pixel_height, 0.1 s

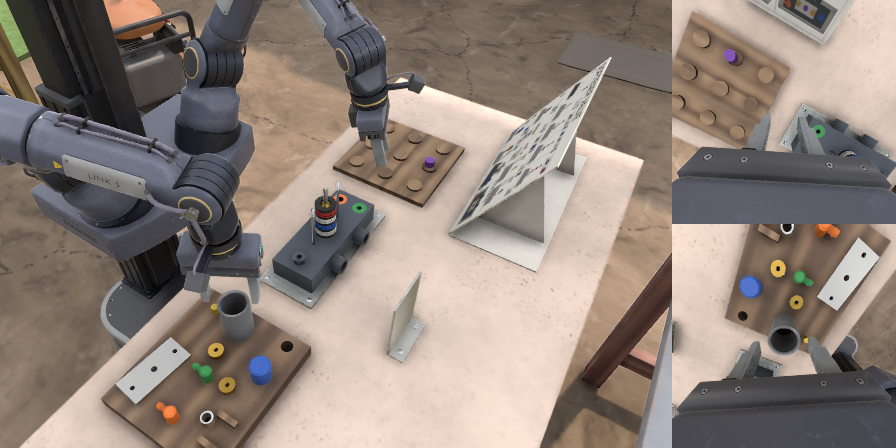R -157 674 473, 0 100 0, -100 0 4, 66. L 100 673 817, 24 97 -4, -15 0 -99, 37. Base. Camera 806, 1 73 68, 100 -1 0

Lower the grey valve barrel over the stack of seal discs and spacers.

R230293132 L398148118501487508500 B500500500
